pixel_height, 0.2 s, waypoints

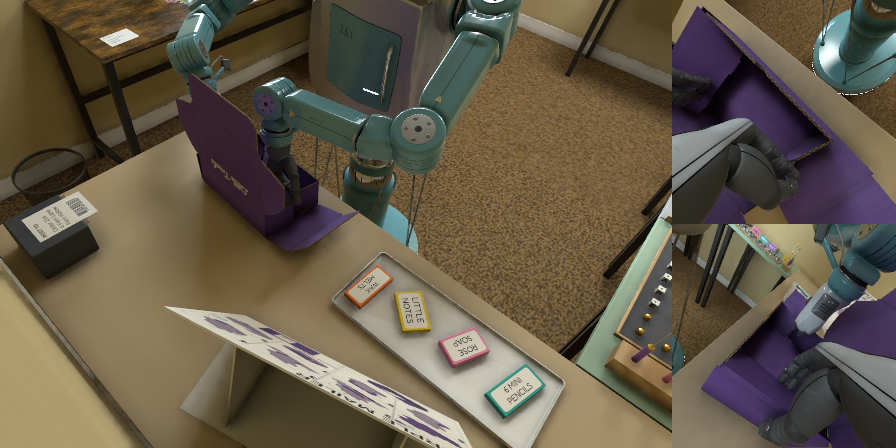R -194 726 828, 0 100 0, 62 0 -78, 51, tips 15 14 125, 21 79 126, 4 80 125. L -35 725 679, 44 66 -60, 55 -73 -40, 0, tips 13 -35 123, 21 -43 123, 4 -42 119. Base. Camera 790, 6 76 65, 100 -8 0

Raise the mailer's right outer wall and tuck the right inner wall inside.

R227150063500500500499t500500500i500500500m500500500 L294203057500500499500t500496499i503490502m497489507 B500500500
